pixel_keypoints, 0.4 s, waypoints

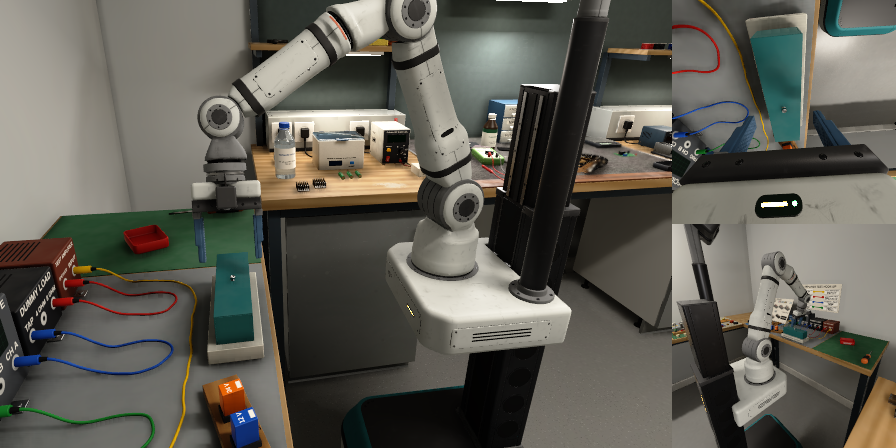R -179 49 772, 5 100 8, 98 -6 21, 82. Base. Camera 481, 2 -92 -39

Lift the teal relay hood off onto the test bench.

R392493504
